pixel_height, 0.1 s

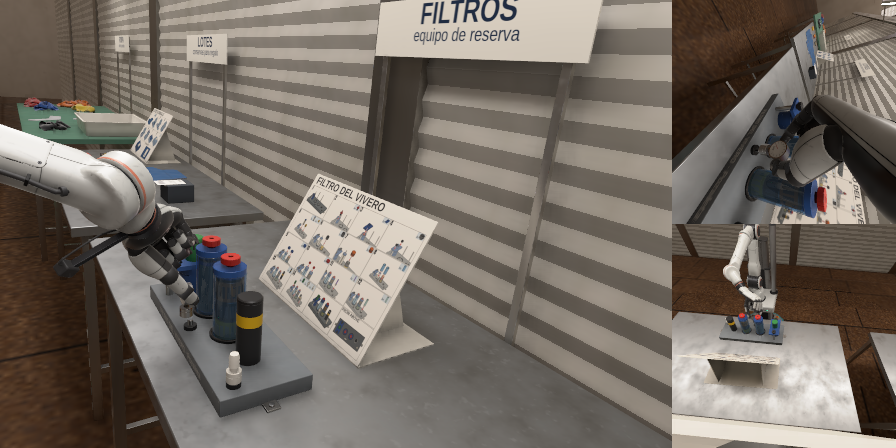R -240 395 810, 49 82 30, -53 1 85, 19, tips 21 38 176, 22 93 178, 9 64 89, -14 60 80, -31 59 72. Base. Camera 507, 3 29 96, 100 -9 0

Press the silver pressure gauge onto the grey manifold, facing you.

R185289109498501498485t502522494i503480494m500500500r499500501l501500500 B500500500
